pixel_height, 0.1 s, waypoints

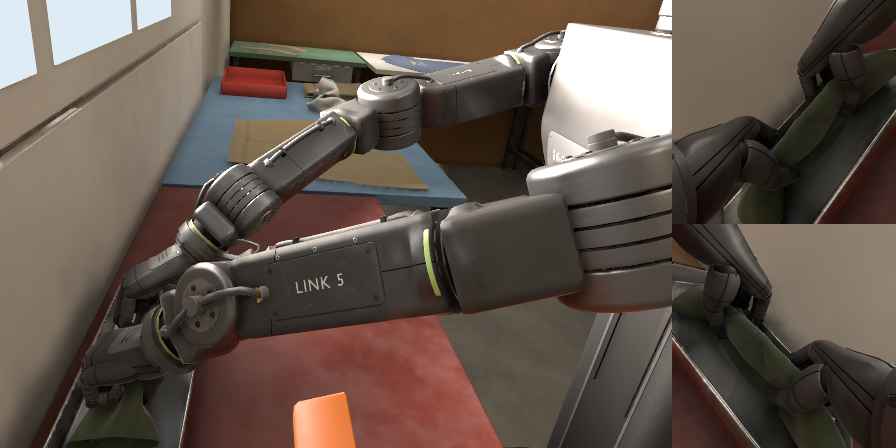R -187 408 503, -9 99 -12, -92 -13 -36, 8, tips 16 30 104, 20 53 106, 5 49 104, -8 36 48, -18 35 43. L -176 407 404, -11 99 11, 98 13 -15, 13, tips 14 -26 105, 20 -53 106, 5 -51 106, -9 -34 55, -18 -32 50. Base. Camera 425, 4 42 91, 99 -10 0

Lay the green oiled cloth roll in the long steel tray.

R148335018500500500537t496479500i500517500m500520501r500497507l501498505 L128395019500500500531t499518499i500484500m500483499r500501500l501500501 B500500500
